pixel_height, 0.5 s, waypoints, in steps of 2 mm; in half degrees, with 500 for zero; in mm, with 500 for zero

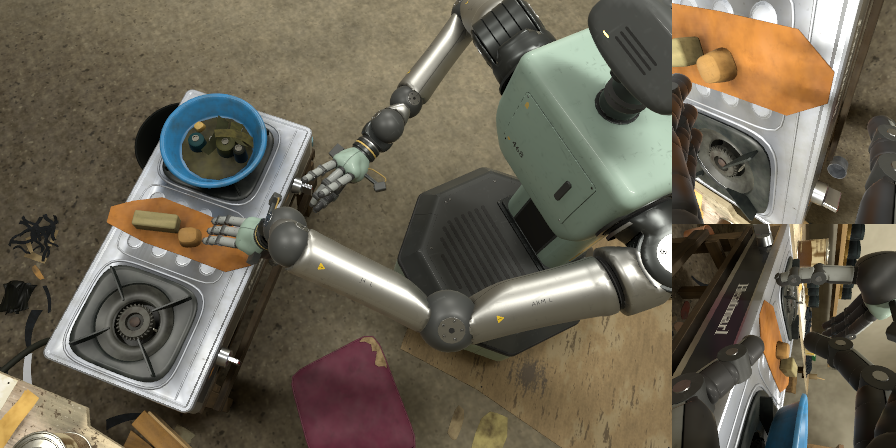R -16 1118 482, -66 20 -72, -14 -98 -15, 30, tips 0 -25 145, 23 102 130, 0 23 147, -23 102 129. L -171 1111 377, -44 88 16, 83 47 -29, 126, tips 0 76 145, 23 -74 147, 0 -74 147, -23 -74 147. Camera 1703, 2 93 36, 100 -2 0

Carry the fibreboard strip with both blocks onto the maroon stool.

R317212265500500500501t500500500i500501499m500501500 L244253266
